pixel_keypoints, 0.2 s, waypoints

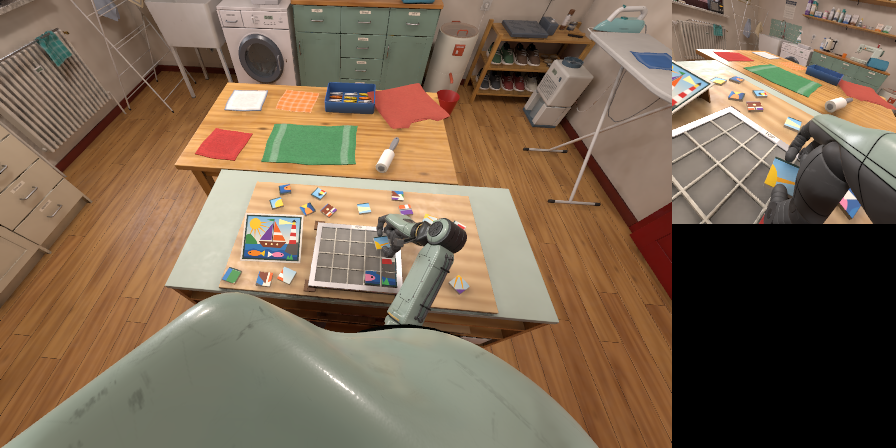R 150 62 853, -34 58 74, -16 -81 57, 24, tips 23 26 129, 23 85 131, 8 54 76, -13 51 67. Base. Head 46 55. Camera 796, 0 -57 -82

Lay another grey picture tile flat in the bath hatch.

R546487513529523520529512510t501511497i502489496m500500500r500500500 B500500500 E500500
